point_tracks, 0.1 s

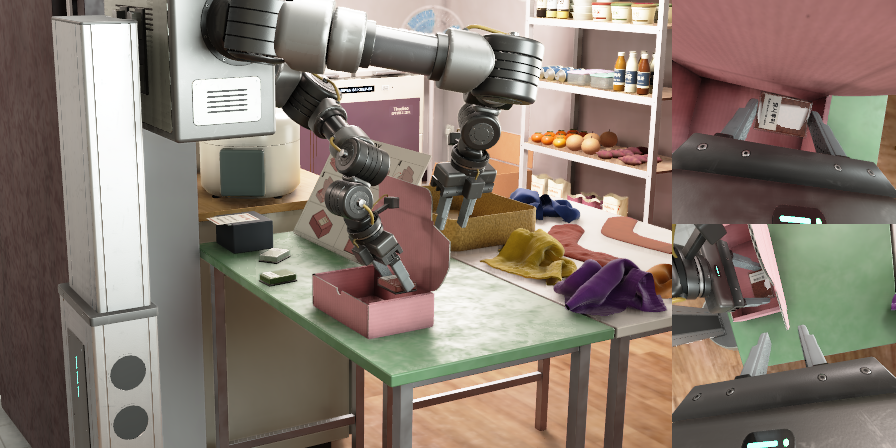R 220 -5 1968, -18 83 53, 89 -9 45, 39. L 122 111 2085, 47 76 45, 48 21 -85, 70. Base. Camera 707, 0 -97 -24
0: (466.1, 165.9, 1.905)
1: (437.4, 221.7, 1.955)
2: (463.6, 218.8, 1.981)
10: (368.5, 233.4, 2.031)
11: (407.7, 284.2, 2.047)
12: (383.7, 272.7, 2.124)
base: (0.000, 0.000, 0.000)

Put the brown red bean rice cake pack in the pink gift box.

0: (465.9, 165.9, 1.905)
1: (437.3, 221.6, 1.955)
2: (463.4, 218.7, 1.981)
10: (370.0, 249.5, 2.044)
11: (408.5, 299.7, 2.061)
12: (385.3, 288.0, 2.136)
